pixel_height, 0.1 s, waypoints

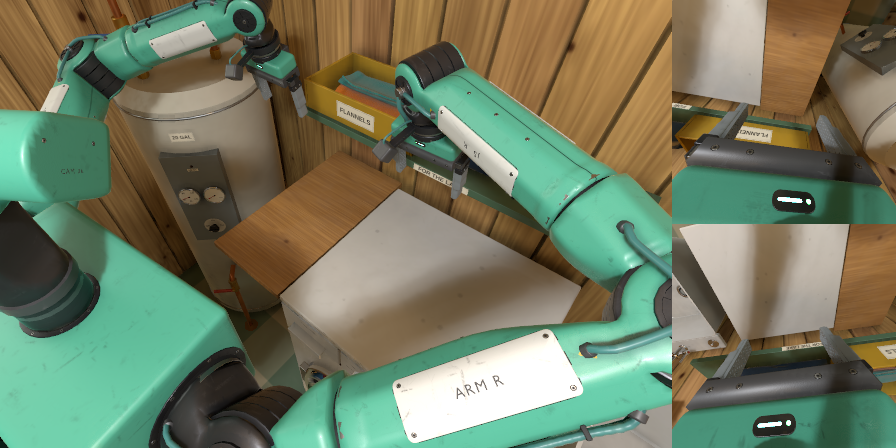R 148 457 510, 15 98 16, -76 1 65, 102. L -128 450 757, 14 98 17, -76 0 65, 102. Base. Camera 899, -2 75 66, 100 3 0

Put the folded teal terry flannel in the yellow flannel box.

R445215410496500504508 L279122416497500503506 B500500500
